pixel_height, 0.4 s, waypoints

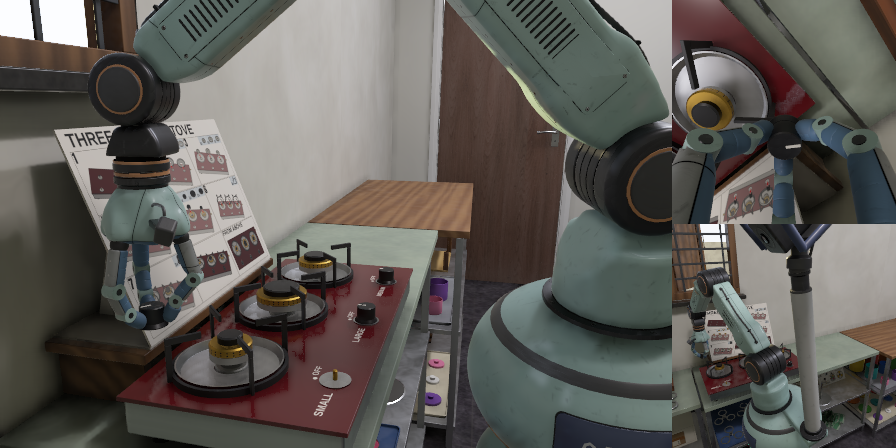R -216 240 583, -1 100 0, -100 -1 -3, 21, tips 0 -19 145, 17 10 145, -15 8 146. Base. Camera 408, 0 23 97, 100 0 0

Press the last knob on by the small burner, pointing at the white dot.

R241309168500562499485t500522488i472484480m528485480 B500500500
